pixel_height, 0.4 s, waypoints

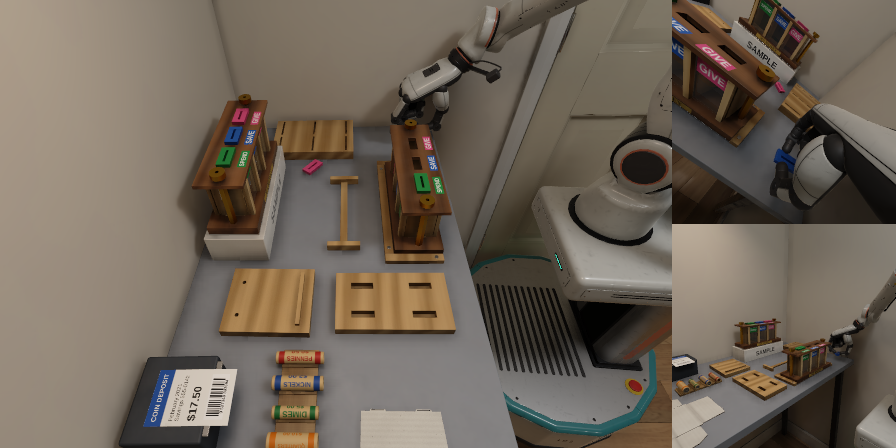R 196 580 867, -6 100 0, -100 -6 -5, 8, tips 25 44 154, 26 85 156, 9 62 90, -14 59 81, -31 59 74. Base. Camera 620, -2 73 68, 100 3 0

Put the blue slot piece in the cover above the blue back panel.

R417114104500502502492t501510496i502489495m500502498r500502498l500500499 B500500500
